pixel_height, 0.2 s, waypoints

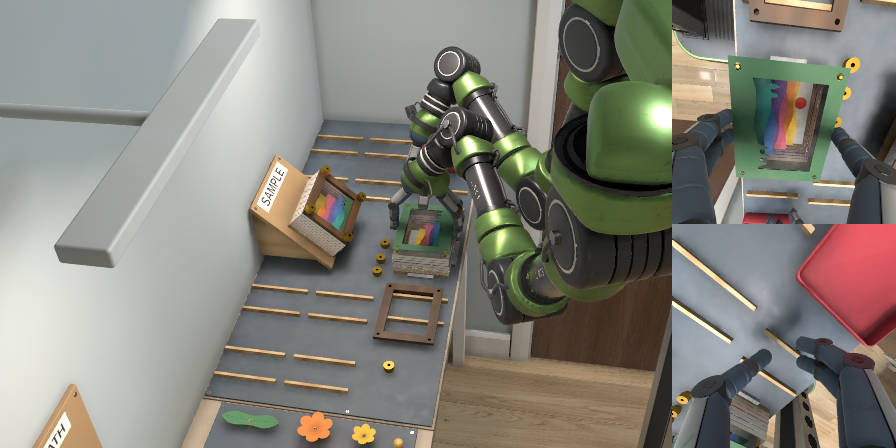R 115 1075 1462, 0 100 0, 84 0 54, 26, tips 0 -22 145, 12 21 146, -12 21 146. L 90 1057 1262, -1 100 0, -98 -1 22, 104, tips 0 61 146, 12 -61 147, -12 -61 147. Base. Camera 1128, -5 63 77, 100 8 0

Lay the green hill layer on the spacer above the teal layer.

R429170052500500500501t500499500i500500500m500500500 L425226068500500500485t500496500i500504501m500503500 B500500500
